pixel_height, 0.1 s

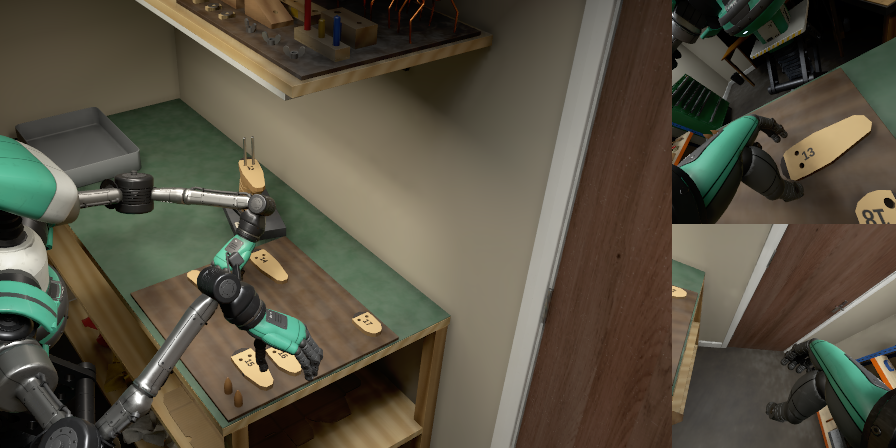R -57 970 995, 1 100 1, 100 -1 5, 61, tips 15 9 124, 21 85 126, 4 85 125, -12 86 122, -28 88 109. L -231 1196 1500, -4 100 2, 63 1 77, 74, tips 15 -2 125, 24 -90 126, 7 -91 126, -10 -40 66, -22 -39 60. Base. Camera 1248, 2 56 83, 100 -3 0

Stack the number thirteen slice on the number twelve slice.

R285364278500500500501t500499500i500500500m500500500r500500500l500500500 L226287040500500500492t500496500i500504500m500505500r500500500l500500500 B500500500
